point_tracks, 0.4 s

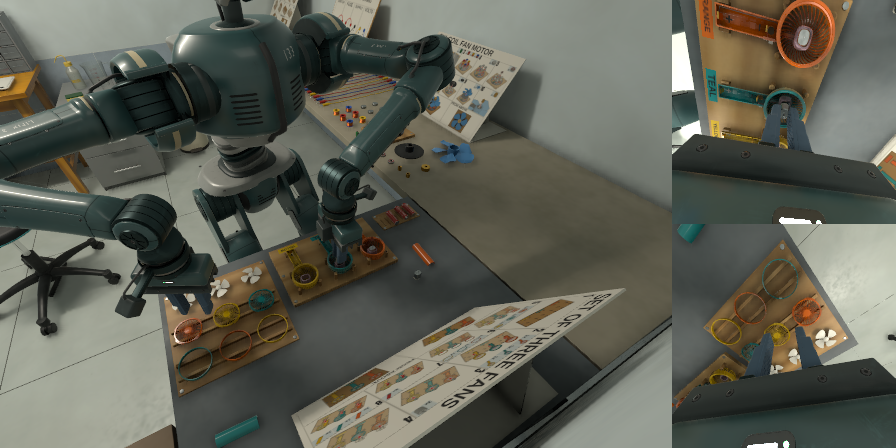R -253 149 573, 2 72 69, -100 2 1, 32. L 8 69 720, 1 72 70, 46 61 -64, 11. Base. Camera 592, -2 -72 -69
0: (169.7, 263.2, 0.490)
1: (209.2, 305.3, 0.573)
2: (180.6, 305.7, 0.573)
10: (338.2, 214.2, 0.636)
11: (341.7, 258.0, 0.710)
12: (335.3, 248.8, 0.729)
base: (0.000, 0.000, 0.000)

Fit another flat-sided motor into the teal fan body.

0: (169.7, 263.1, 0.491)
1: (209.2, 305.3, 0.573)
2: (180.6, 305.7, 0.574)
10: (338.4, 216.0, 0.640)
11: (340.7, 257.8, 0.717)
12: (336.6, 251.8, 0.730)
